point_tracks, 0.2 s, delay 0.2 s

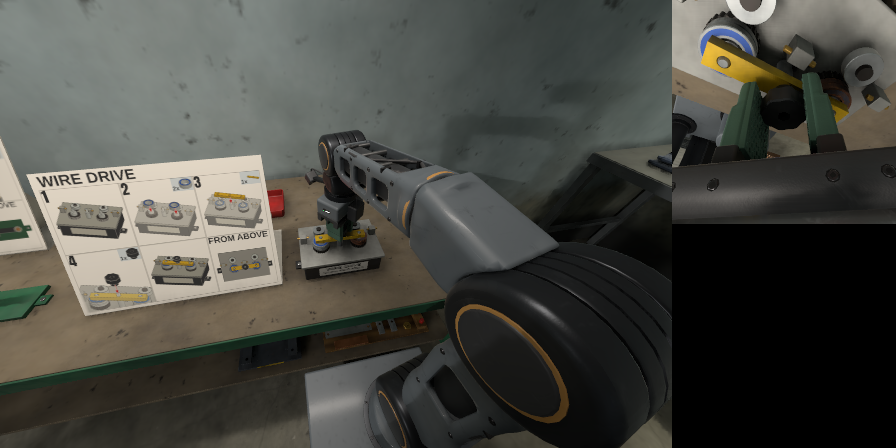R 10 12 524, -1 73 69, 60 -54 58, 29. Base. Camera 483, 0 -73 -69
0: (340.6, 184.7, 0.441)
1: (332.9, 234.1, 0.509)
2: (345.4, 222.4, 0.538)
base: (0.000, 0.000, 0.000)

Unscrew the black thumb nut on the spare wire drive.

0: (341.0, 184.6, 0.442)
1: (338.8, 231.0, 0.517)
2: (340.6, 225.2, 0.531)
